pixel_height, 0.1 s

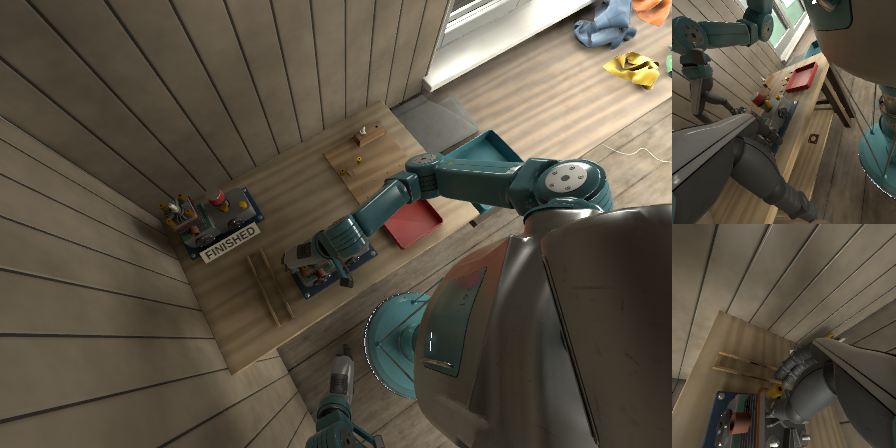R -103 790 178, -1 100 0, -100 -1 -1, 28, tips 14 25 124, 24 69 126, 6 68 126. L -4 820 -69, 0 100 0, -5 0 -100, 64, tips 15 7 124, 15 -100 125, 7 -44 75. Base. Camera 993, -3 94 35, 100 3 0

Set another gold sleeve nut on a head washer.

R303265211500500500499t501500500i500499500m500500500 L343371173500500500501t500500500i500499500m500500500 B500500500
